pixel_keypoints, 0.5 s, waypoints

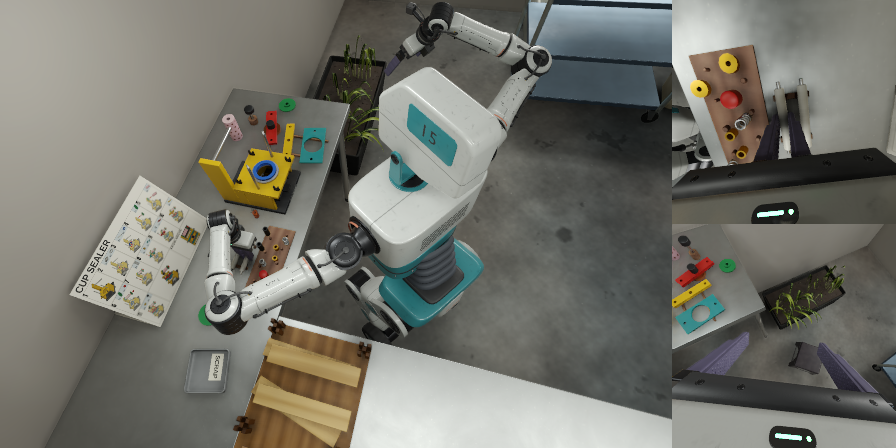R 233 -563 1308, -23 6 97, 78 -59 22, 128. L -310 110 1319, 9 46 88, -96 -20 20, 15. Base. Camera 1209, -9 -45 -89

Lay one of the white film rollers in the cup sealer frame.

L397515482405537482412539484 B500500500
